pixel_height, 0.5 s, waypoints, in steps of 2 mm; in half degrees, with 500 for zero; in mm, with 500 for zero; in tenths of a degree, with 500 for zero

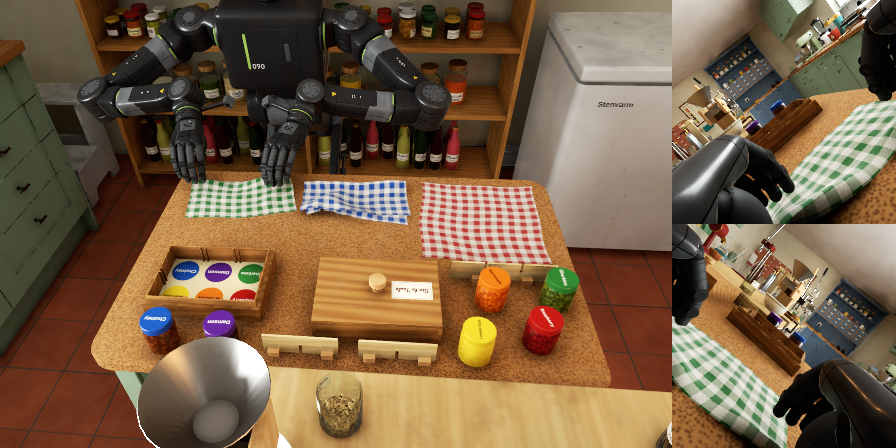R -343 702 988, 8 87 -49, 16 -50 -85, 28, tips 15 25 124, 21 68 125, 4 69 125, -12 69 122, -28 71 109. L -168 703 970, -19 87 -46, 32 50 80, 28, tips 15 -25 124, 21 -68 125, 4 -69 125, -13 -69 122, -28 -71 109. Base. Camera 1590, -2 66 75, 100 3 0

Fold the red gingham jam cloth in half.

R202166448507500501510t500495500i500505500m500505500r500505500l500505500 L276168448506500497510t500505500i500495500m500495500r500495500l500495500 B500500500
